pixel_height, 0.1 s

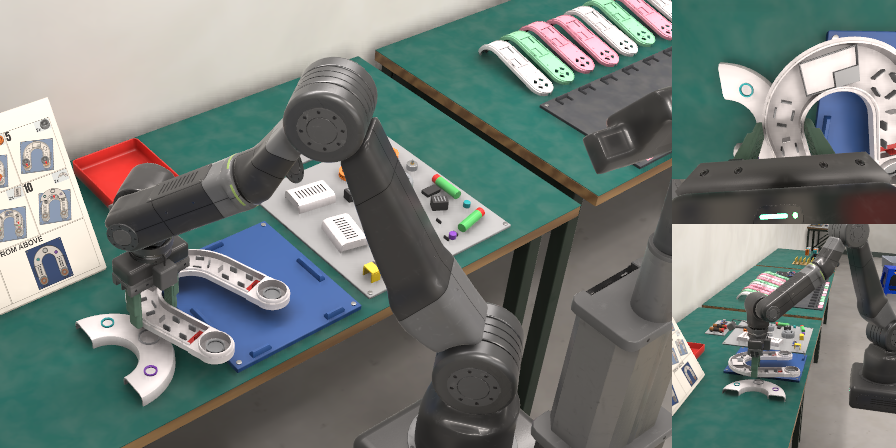R -215 1209 1279, 0 100 0, 71 0 70, 56. Base. Camera 1259, 4 62 78, 100 -6 0

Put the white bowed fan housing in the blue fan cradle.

R177290049500523500494 B500500500
